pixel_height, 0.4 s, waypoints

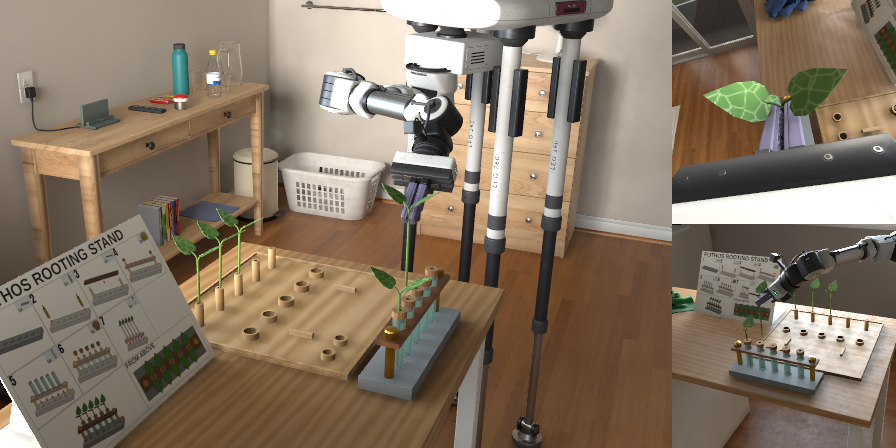R 139 482 1329, -30 62 -72, -92 0 38, 3. Base. Camera 775, 1 35 94, 100 -2 0

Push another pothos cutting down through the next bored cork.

R414218291499500500497 B500500500
